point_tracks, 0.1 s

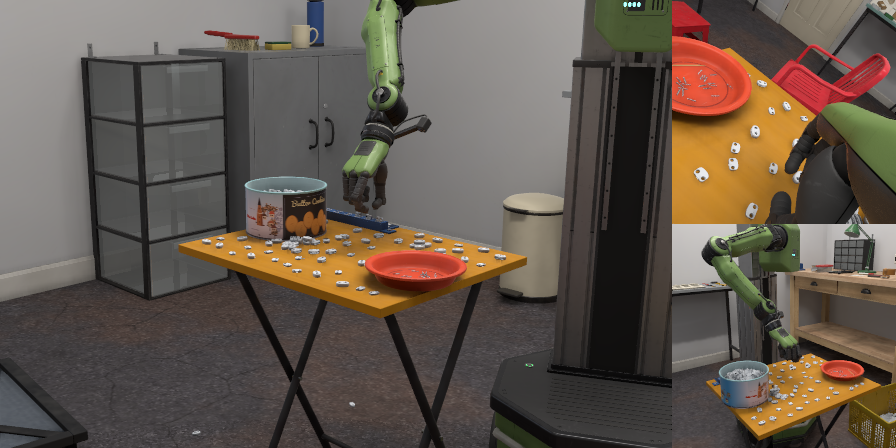R 64 -21 1643, 4 98 19, -56 18 -81, 11, tips 18 28 106, 17 65 108, 7 44 74, -10 40 66. Base. Camera 444, 1 -97 -24
0: (366.4, 148.8, 1.620)
1: (373.0, 210.7, 1.655)
2: (364.3, 213.5, 1.630)
3: (0.018, 0.028, 0.106)
4: (0.017, 0.065, 0.108)
5: (0.007, 0.044, 0.074)
6: (-0.010, 0.040, 0.066)
base: (0.000, 0.000, 0.000)

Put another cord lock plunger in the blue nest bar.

0: (365.9, 148.4, 1.620)
1: (373.7, 210.1, 1.656)
2: (364.7, 213.1, 1.631)
3: (0.018, 0.029, 0.106)
5: (0.007, 0.044, 0.073)
